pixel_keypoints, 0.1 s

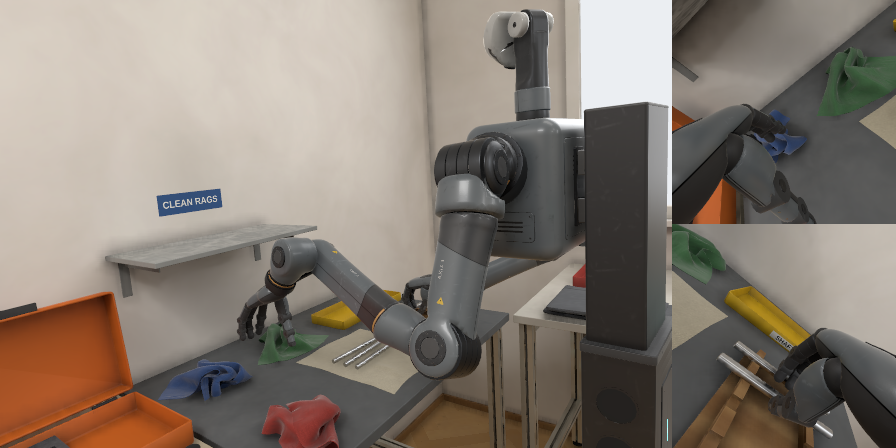R 241 265 1407, -12 94 30, -76 -29 58, 18, tips 17 30 124, 25 64 125, 6 64 124, -14 64 121. L -143 250 1022, 8 99 14, 78 3 -63, 96, tips 17 13 122, 29 -106 123, 6 -107 125, -18 -107 121. Base. Camera 502, -8 -99 -13

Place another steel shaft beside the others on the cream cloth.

R584577501581632503573627499t500500500i500499500m500499500r500500500 L430587500 B500500500
